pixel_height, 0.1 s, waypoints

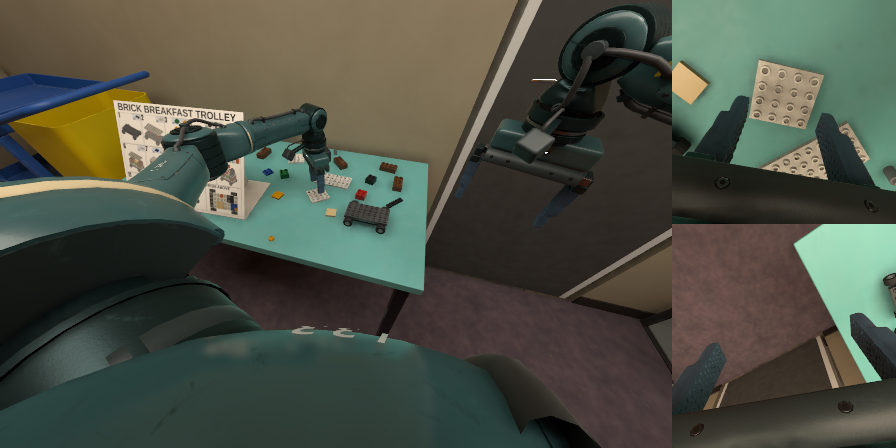R 273 251 280, 0 100 0, -82 0 58, 110. L -62 447 599, 0 100 0, -40 0 91, 60. Base. Head 35 47. Camera 500, 0 73 68, 100 0 0

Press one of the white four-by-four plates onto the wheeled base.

R498203249 L316184048500502501500 B500500500
